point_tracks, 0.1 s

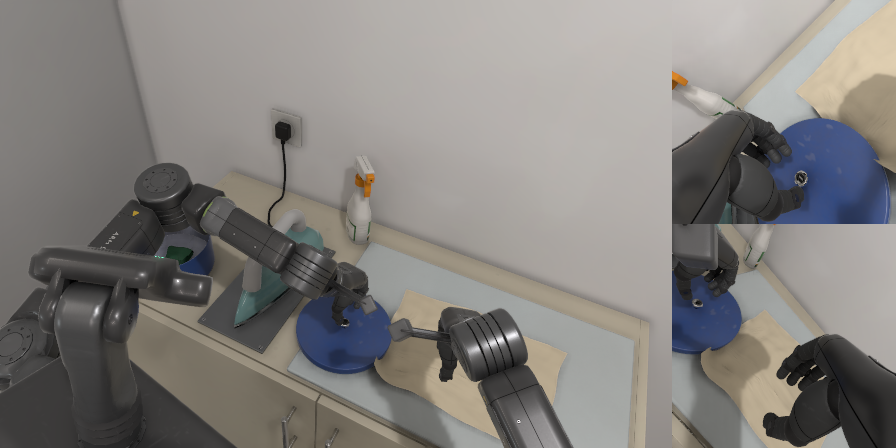R 174 216 786, -4 74 67, 18 -65 73, 41, tips 15 19 124, 21 74 126, 4 74 125, -12 75 122, -28 78 109. L 22 168 952, -4 74 67, -58 53 -62, 36, tips 15 -21 125, 21 -72 125, 4 -72 125, -13 -73 122, -28 -75 109. Camera 836, 4 -74 -68
0: (459.5, 311.0, 0.705)
1: (443.6, 374.2, 0.764)
2: (444.2, 341.7, 0.808)
3: (0.015, 0.019, 0.124)
4: (0.021, 0.074, 0.126)
5: (0.004, 0.074, 0.125)
6: (-0.012, 0.075, 0.122)
7: (-0.028, 0.078, 0.109)
10: (350.4, 267.5, 0.871)
11: (338.3, 318.9, 0.935)
12: (354.6, 300.3, 0.969)
13: (0.015, -0.021, 0.125)
14: (0.021, -0.072, 0.125)
15: (0.004, -0.072, 0.125)
16: (-0.013, -0.073, 0.122)
17: (-0.028, -0.075, 0.109)

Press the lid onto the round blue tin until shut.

0: (442.4, 318.5, 0.755)
1: (430.7, 373.2, 0.819)
2: (427.0, 349.5, 0.853)
3: (0.015, 0.028, 0.124)
4: (0.021, 0.068, 0.126)
5: (0.004, 0.067, 0.125)
6: (-0.012, 0.070, 0.122)
7: (-0.028, 0.067, 0.109)
10: (349.9, 273.7, 0.881)
11: (337.9, 324.0, 0.944)
12: (354.0, 305.6, 0.979)
13: (0.015, -0.022, 0.125)
15: (0.004, -0.072, 0.126)
17: (-0.028, -0.074, 0.109)
